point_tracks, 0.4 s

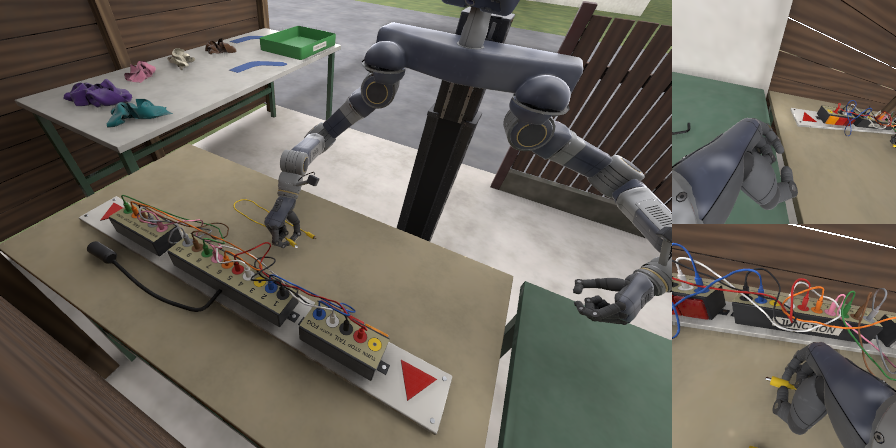R -132 60 903, 26 87 42, -69 47 -55, 0, tips 18 35 106, 19 57 107, 7 44 64, -10 41 57, -21 41 52. L 519 163 684, -78 14 61, 42 -62 67, 11, tips 17 -29 107, 17 -66 108, 7 -43 74, -10 -40 66, -21 -40 59. Base. Camera 1482, 6 -72 -70
0: (275.2, 206.9, 0.852)
1: (292.1, 241.9, 0.908)
2: (286.6, 245.5, 0.897)
3: (0.018, 0.035, 0.106)
4: (0.019, 0.057, 0.107)
5: (0.007, 0.044, 0.064)
6: (-0.010, 0.041, 0.057)
7: (-0.021, 0.041, 0.052)
10: (646.7, 297.4, 0.611)
11: (570.1, 291.6, 0.694)
12: (571.4, 302.5, 0.674)
13: (0.017, -0.029, 0.107)
14: (0.017, -0.066, 0.108)
15: (0.007, -0.043, 0.074)
16: (-0.010, -0.040, 0.066)
17: (-0.021, -0.040, 0.059)
base: (0.000, 0.000, 0.000)

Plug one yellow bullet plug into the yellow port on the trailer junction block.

0: (280.7, 196.7, 0.776)
1: (289.5, 230.5, 0.859)
2: (284.1, 234.3, 0.848)
3: (0.018, 0.039, 0.103)
4: (0.020, 0.051, 0.105)
5: (0.007, 0.044, 0.063)
6: (-0.011, 0.042, 0.056)
10: (646.8, 297.2, 0.611)
11: (570.2, 291.5, 0.694)
12: (571.5, 302.4, 0.674)
13: (0.017, -0.028, 0.106)
17: (-0.022, -0.040, 0.059)
